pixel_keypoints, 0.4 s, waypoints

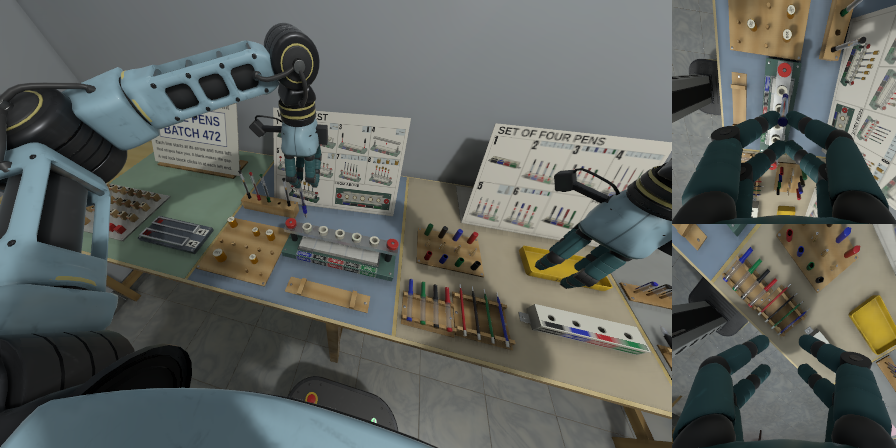R 356 63 350, 0 64 77, 82 -44 36, 30, tips 19 -23 131, 19 23 131, -19 24 131, -19 -23 131. L -64 -96 487, 0 63 77, 13 -77 63, 4, tips 19 9 131, 19 -11 131, -19 -4 130, -19 7 130. Base. Head 15 50. Camera 567, 0 -64 -77

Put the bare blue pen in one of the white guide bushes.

R805479501717571499733545503t500499501i500501500m500501500r500500500 L466362514473436506472444515t500493497i500513494m500512494r500489495 B500499500 E500500
